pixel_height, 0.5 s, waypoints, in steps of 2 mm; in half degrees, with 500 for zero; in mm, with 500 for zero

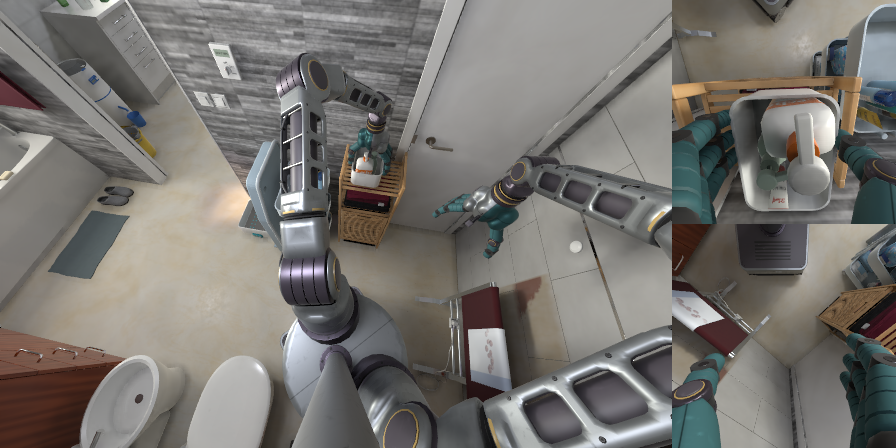R 510 804 377, 0 100 0, -56 0 83, 202, tips 0 -119 232, 37 116 235, 0 116 235, -37 116 235. L 176 943 841, 0 100 0, -97 0 23, 159, tips 0 97 232, 37 -92 234, 0 -91 235, -37 -89 235. Camera 1923, 0 89 45, 100 0 0

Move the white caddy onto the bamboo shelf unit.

R464229559 L367164482499499500485t500476501i500514501m500512501r500510501
